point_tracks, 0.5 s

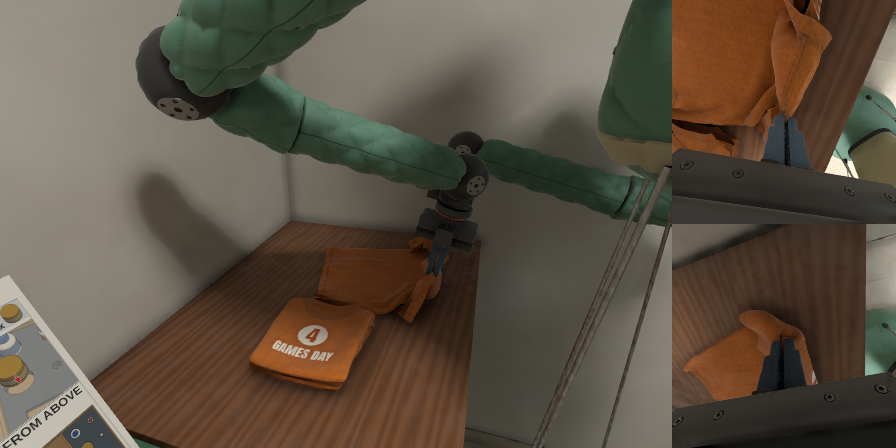R 276 4 1057, -17 88 45, 92 31 -26, 3. L 204 95 840, -16 88 45, 91 31 -28, 2. Base. Camera 501, -4 -93 -38
0: (453.5, 182.5, 1.004)
1: (435.4, 223.1, 1.060)
2: (444.1, 225.9, 1.054)
10: (449.1, 217.8, 0.786)
11: (437.6, 270.2, 0.837)
12: (427.2, 266.5, 0.844)
base: (0.000, 0.000, 0.000)

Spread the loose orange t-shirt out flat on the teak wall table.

0: (456.9, 180.0, 1.001)
1: (437.8, 220.4, 1.058)
2: (445.8, 223.1, 1.053)
10: (448.3, 215.9, 0.776)
11: (434.8, 268.8, 0.827)
12: (424.5, 265.0, 0.833)
